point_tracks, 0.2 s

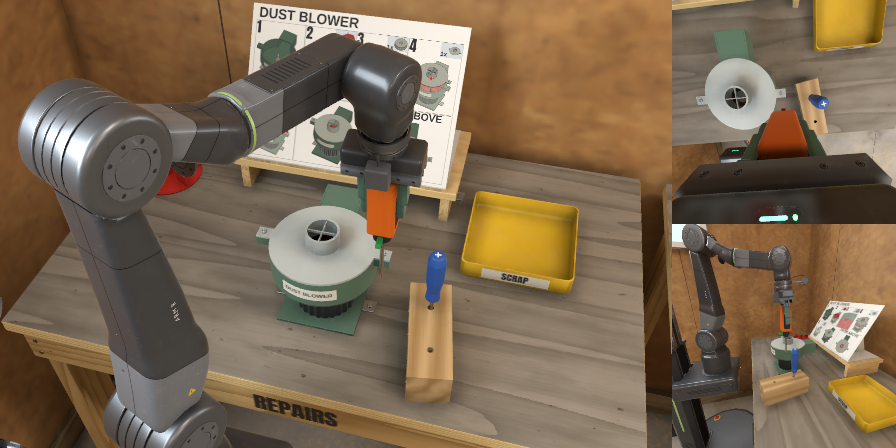R 69 -28 1028, 5 65 76, 96 18 -21, 42. Base. Camera 997, -3 -71 -70
0: (382.9, 143.7, 0.936)
1: (362.1, 200.3, 1.035)
2: (403.5, 207.7, 1.021)
base: (0.000, 0.000, 0.000)

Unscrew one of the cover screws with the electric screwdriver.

0: (384.9, 117.0, 0.927)
1: (367.0, 177.2, 1.024)
2: (401.9, 183.2, 1.013)
